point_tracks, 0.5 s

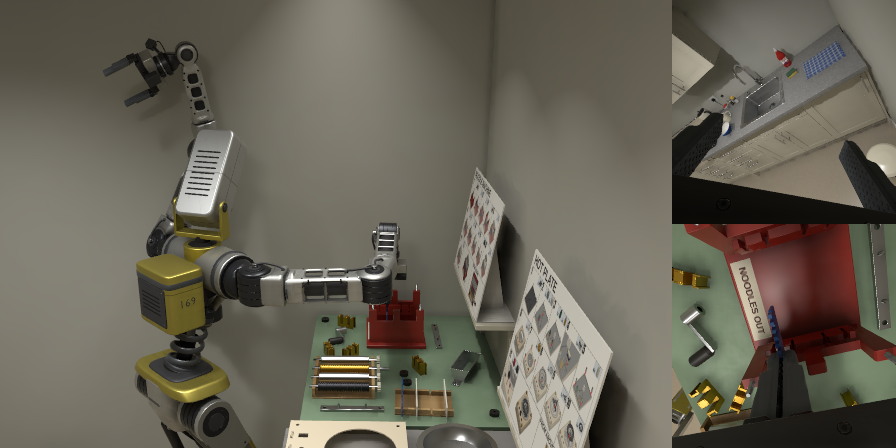R 150 221 2040, 1 93 36, 100 1 -6, 2. L -600 -377 1905, -88 47 -6, 22 53 82, 110. Base. Camera 1806, -1 -96 -29
0: (386.4, 260.8, 1.998)
1: (382.0, 297.8, 2.041)
2: (389.3, 298.0, 2.040)
10: (156.9, 66.8, 1.912)
11: (128.8, 102.3, 1.958)
12: (106.2, 69.6, 1.852)
base: (0.000, 0.000, 0.000)

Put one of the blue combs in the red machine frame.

0: (389.2, 257.1, 2.068)
1: (385.0, 292.6, 2.114)
2: (391.7, 292.7, 2.113)
10: (156.8, 66.8, 1.912)
11: (128.8, 102.3, 1.958)
12: (106.1, 69.7, 1.852)
